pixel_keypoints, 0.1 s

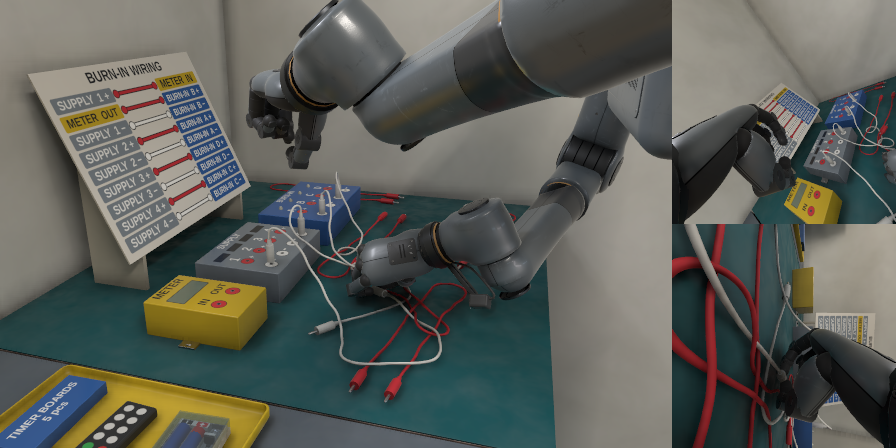R 52 100 925, -23 41 88, -97 -1 -25, 0, tips 15 32 107, 24 52 109, 6 44 66, -13 41 58. L -59 -86 701, -20 70 69, 43 69 -58, 7, tips 17 -30 108, 25 -63 109, 6 -44 75, -13 -40 66. Base. Camera 424, 0 -94 -35

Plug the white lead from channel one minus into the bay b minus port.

R558549499539589500527590500t505514494i499486490m500500499r500500499 L465255501455402499444377502t500500500i500500500m500500500r500500500 B500500500
